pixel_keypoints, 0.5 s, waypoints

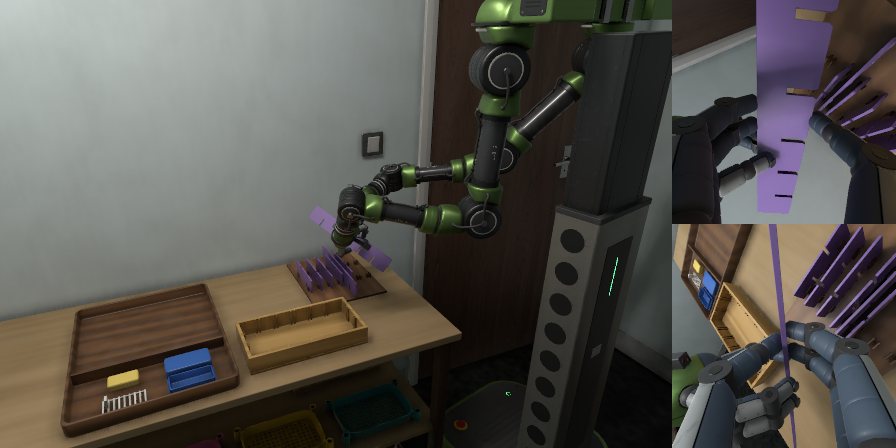R 34 13 1500, -58 81 1, 31 21 93, 0, tips 0 -8 144, 12 8 146, -12 8 146. L 58 56 1475, 26 23 94, -59 80 -3, 45, tips 0 31 145, 12 -31 147, -12 -31 147. Base. Camera 1592, -2 -92 -39

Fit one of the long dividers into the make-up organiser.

R531459500t500517491i500486494m500486494 L508513500510539500524511500t500504500i500496500m500496500 B500500500
